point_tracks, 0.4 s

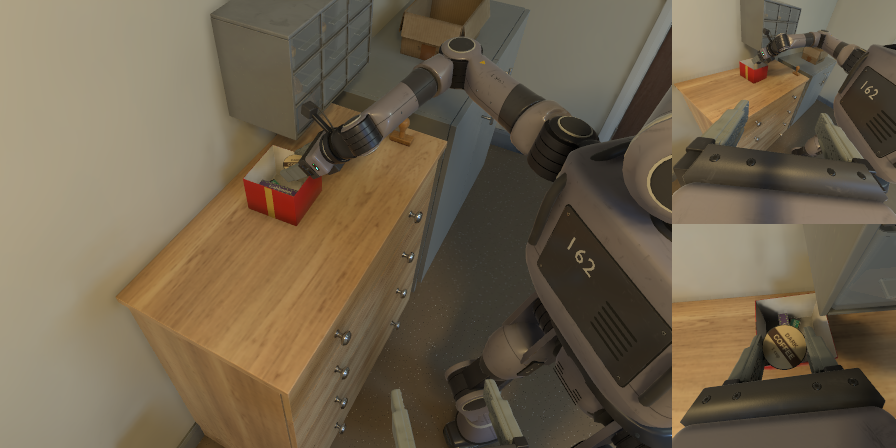R -88 -127 1068, -65 17 75, 42 -73 53, 55. L 120 195 548, -8 -53 84, 99 -10 3, 94. Camera 864, 0 -66 -75
0: (329.7, 148.1, 0.978)
1: (285.8, 175.7, 1.048)
2: (302.1, 152.3, 1.088)
10: (478.4, 511.0, 0.447)
11: (494.6, 394.4, 0.550)
12: (392.5, 405.4, 0.547)

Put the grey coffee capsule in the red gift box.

0: (323.8, 150.8, 1.006)
1: (282.5, 175.9, 1.078)
2: (296.4, 156.0, 1.112)
10: (478.5, 511.0, 0.447)
11: (494.8, 394.3, 0.550)
12: (392.6, 405.4, 0.547)
